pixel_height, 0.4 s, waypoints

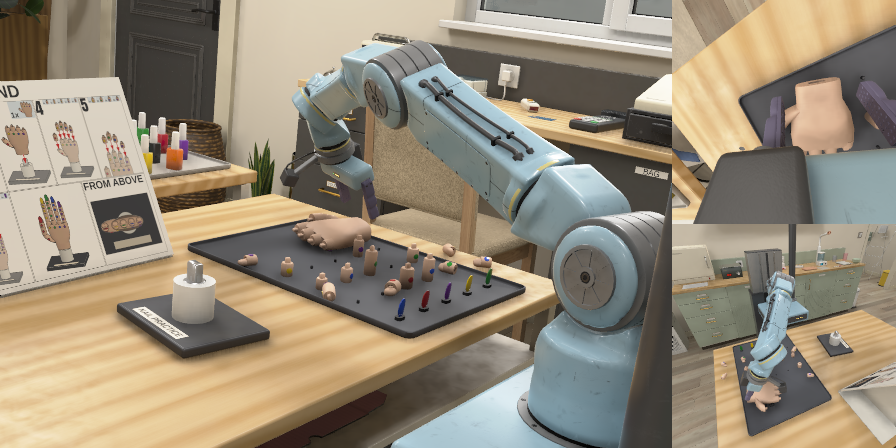R 57 388 1582, 31 89 34, 59 10 -80, 71. Base. Camera 466, 3 27 96, 100 -10 0

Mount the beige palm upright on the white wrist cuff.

R345223028 B500500500
